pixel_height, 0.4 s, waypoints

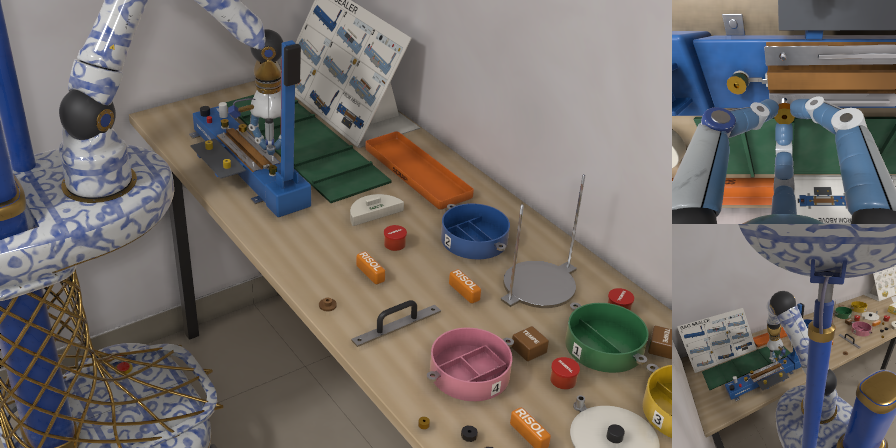R -155 1151 1942, -1 100 0, -2 0 100, 14, tips 0 -15 146, 13 8 146, -13 8 146. Base. Camera 1245, 0 58 82, 100 0 0

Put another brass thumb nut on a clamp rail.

R271146091500500499486t500509496i489494495m509495495 B500500500
